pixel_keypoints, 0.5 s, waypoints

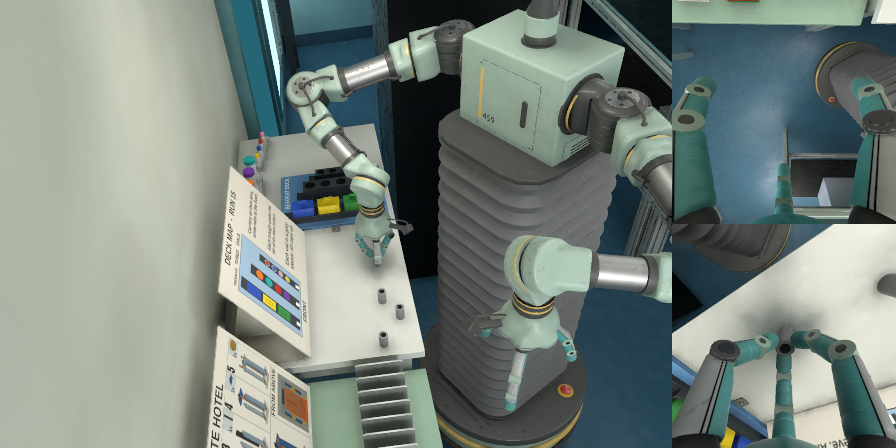R 104 77 1526, 11 73 67, -82 45 -36, 15, tips 0 -15 146, 15 8 146, -13 7 147. L 310 229 987, 11 73 68, -57 -51 64, 142, tips 0 82 147, 71 -41 147, -71 -41 147. Base. Camera 1136, -11 -73 -67

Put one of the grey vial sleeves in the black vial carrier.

R520427498527478497520484500t500506497i491496496m509495495 L691636500 B500500500
